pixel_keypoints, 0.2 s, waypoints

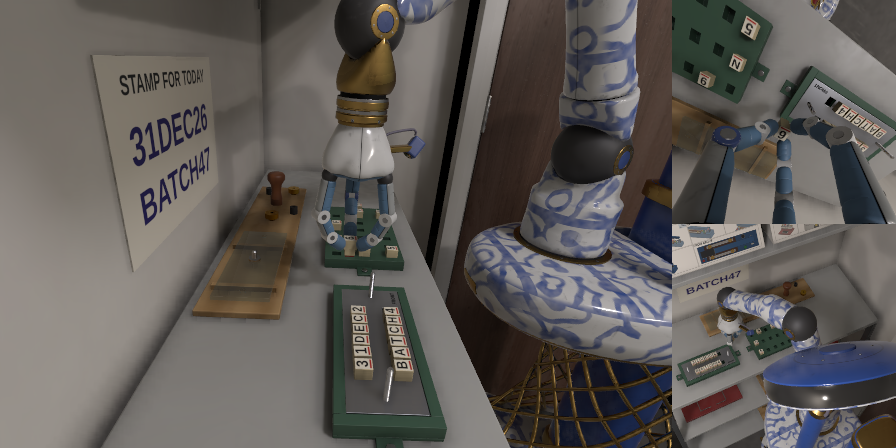R 20 17 495, -6 91 41, 1 41 -91, 17, tips 0 -16 146, 15 8 146, -14 8 146. Base. Camera 307, 5 -91 -40

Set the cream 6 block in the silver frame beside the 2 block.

R529408414521543411521556433t500502500i497498498m503498498 B500500500
